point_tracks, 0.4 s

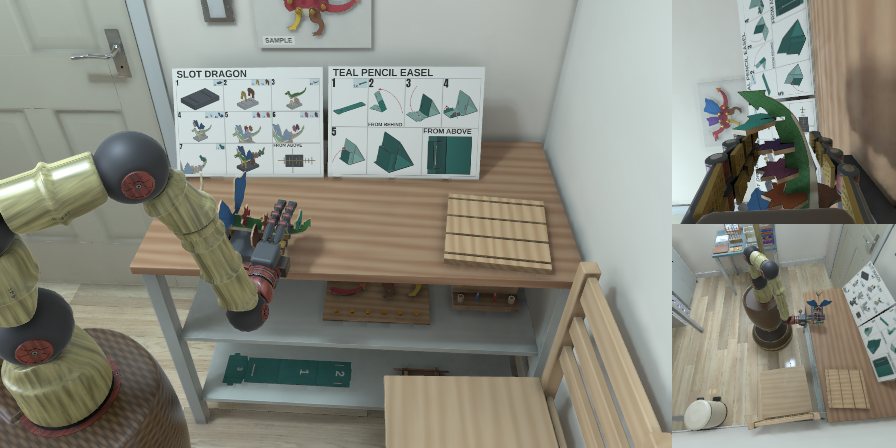R -117 -11 1351, 23 -68 70, 0 72 70, 64. Base. Camera 1691, -4 -76 -65
0: (270.1, 254.8, 1.267)
1: (284.6, 205.2, 1.322)
2: (286.6, 231.0, 1.381)
base: (0.000, 0.000, 0.000)

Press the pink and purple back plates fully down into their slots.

0: (271.4, 255.8, 1.267)
1: (286.6, 207.0, 1.322)
2: (287.1, 229.3, 1.376)
